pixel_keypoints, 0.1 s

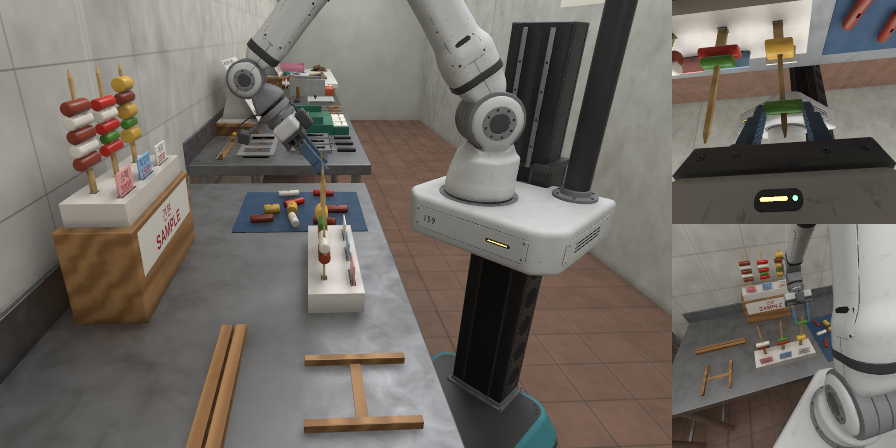R -31 -126 927, 63 70 34, -5 -40 92, 47. Base. Camera 451, 1 -92 -39

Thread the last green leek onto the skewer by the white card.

R447368515485439518484426511 B500500500
